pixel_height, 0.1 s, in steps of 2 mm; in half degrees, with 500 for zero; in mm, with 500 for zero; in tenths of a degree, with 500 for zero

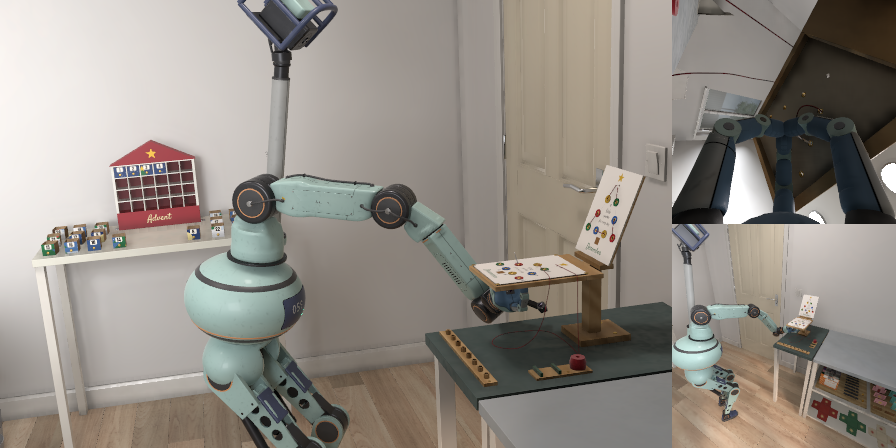R 380 573 1683, 15 -50 -86, -9 -87 49, 0, tips 0 -6 134, 7 3 134, -6 3 133. Base. Camera 1517, -2 24 97, 100 7 0

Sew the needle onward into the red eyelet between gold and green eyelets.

R522280474495500499501t500505496i493497496m506497496 B500500500
